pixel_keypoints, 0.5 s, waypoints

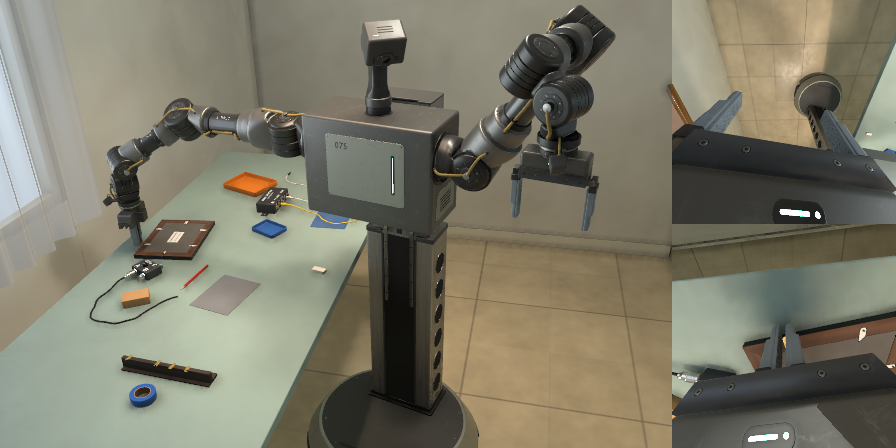R -641 55 2145, 5 88 47, 15 -48 87, 7. L 375 -14 1162, 5 88 47, -87 -19 46, 110. Base. Camera 1048, -5 -88 -47

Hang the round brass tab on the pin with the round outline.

R295475501302527503304523499 L720391500 B501500500
